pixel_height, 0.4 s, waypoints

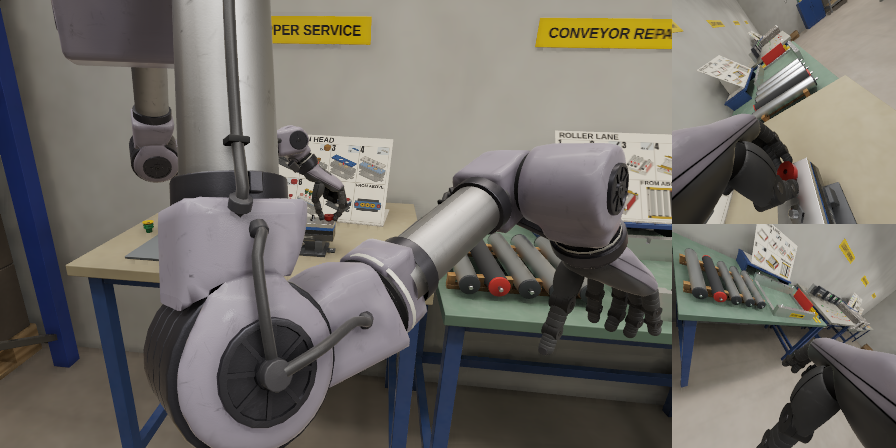R 299 278 418, 0 100 0, 87 0 50, 96, tips 15 -12 123, 26 105 124, 5 106 125, -16 106 122, -40 102 103. L -12 340 1032, -1 100 1, -99 -1 -11, 19, tips 15 -29 124, 22 -64 125, 5 -62 125, -12 -42 56, -28 -40 51. Base. Camera 444, 1 33 94, 100 -2 0

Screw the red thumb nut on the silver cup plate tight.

R576330167t500500500i500500500m500500500r500500500l500500500 L327214104499602500485t502480493i499512496m500508497r500500500l500501501 B500500500
